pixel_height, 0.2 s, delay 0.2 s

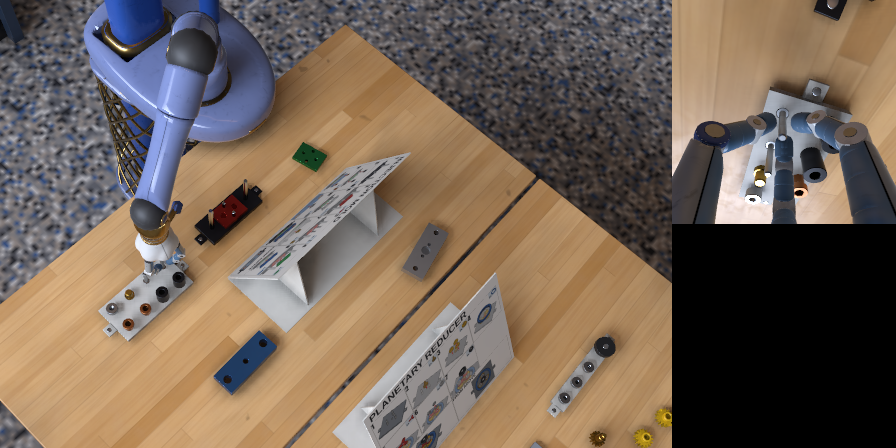R -221 1684 696, 1 100 0, 58 0 -81, 16, tips 0 -17 146, 14 8 146, -13 8 146. Base. Camera 1734, 10 90 43, 99 -11 0

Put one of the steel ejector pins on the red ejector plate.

R160259050500500500484t500508500i494496500m506496500 B500500500
